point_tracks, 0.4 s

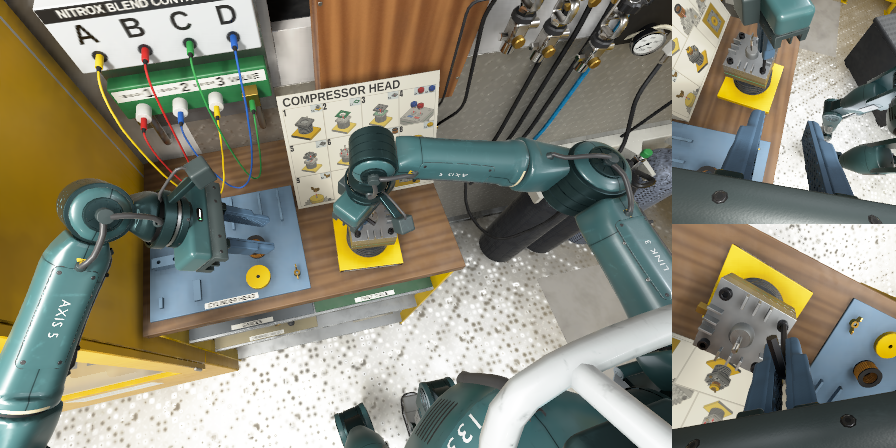R 45 -6 664, -1 41 91, -63 70 -33, 5. L -109 15 522, 69 14 71, 24 88 -40, 34. Base. Camera 807, 0 -42 -91
0: (365.2, 187.6, 0.555)
1: (363.5, 215.2, 0.668)
2: (355.1, 224.7, 0.660)
10: (179.0, 221.2, 0.437)
11: (263.5, 249.8, 0.511)
12: (257.9, 217.0, 0.533)
base: (0.000, 0.000, 0.000)

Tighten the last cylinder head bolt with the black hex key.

0: (365.0, 186.2, 0.559)
1: (362.8, 214.9, 0.672)
2: (356.3, 222.4, 0.665)
10: (179.0, 221.0, 0.437)
11: (263.5, 249.7, 0.512)
12: (257.9, 216.9, 0.533)
